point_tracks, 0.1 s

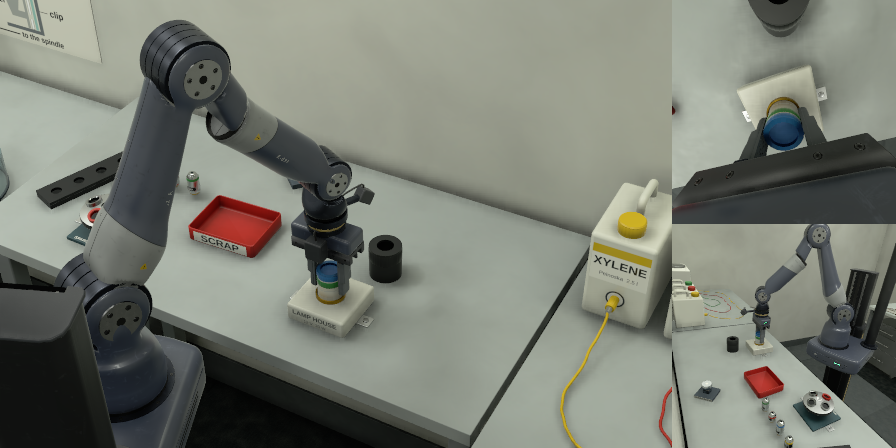R -10 96 1867, 4 78 63, 86 30 -43, 43. Base. Camera 2150, -3 -78 -62
0: (325.6, 224.4, 1.792)
1: (313.1, 274.5, 1.880)
2: (345.2, 286.4, 1.854)
base: (0.000, 0.000, 0.000)

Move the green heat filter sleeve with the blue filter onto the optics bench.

0: (325.7, 220.5, 1.788)
1: (315.8, 271.9, 1.874)
2: (342.6, 281.8, 1.852)
